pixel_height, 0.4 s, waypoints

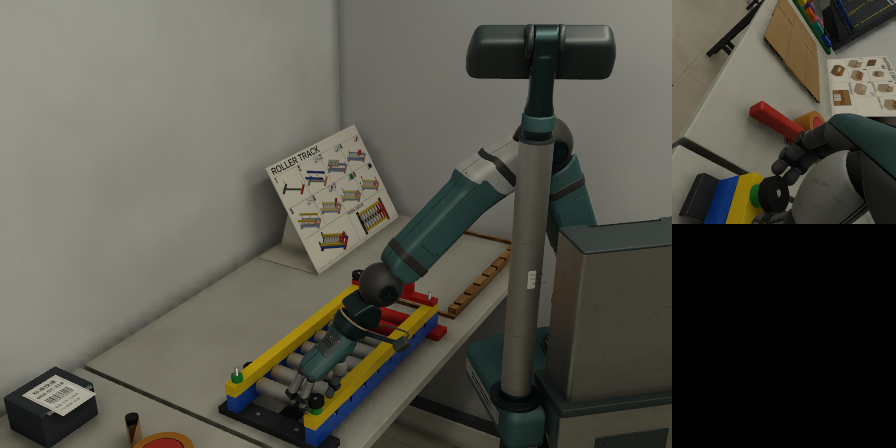R -54 850 1143, -15 97 21, -81 0 -59, 40, tips 15 19 124, 24 74 125, 6 74 125. Base. Camera 955, -1 41 91, 100 2 0

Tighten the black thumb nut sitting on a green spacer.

R316397105501498501491t500505500i500495500m500495500 B500500500
